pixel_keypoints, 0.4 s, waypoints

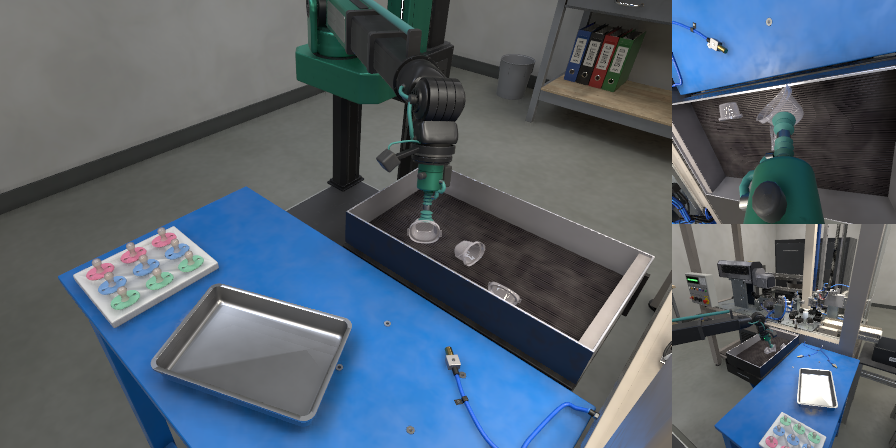R 150 -6 768, -4 95 29, -72 -23 66, 0. Camera 565, 1 -79 -61

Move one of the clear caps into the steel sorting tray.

R511408425512525427503520429
